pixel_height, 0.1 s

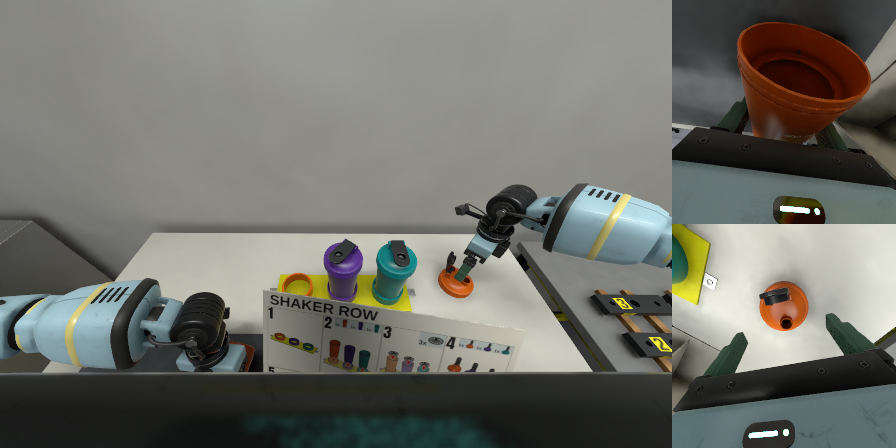R 366 511 357, 0 100 -1, 71 0 70, 110. L -240 587 88, -3 95 -32, 99 0 -10, 76. Base. Camera 615, 0 71 71, 100 0 0

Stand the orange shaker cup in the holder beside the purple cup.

L222388030500500500479 B500500500
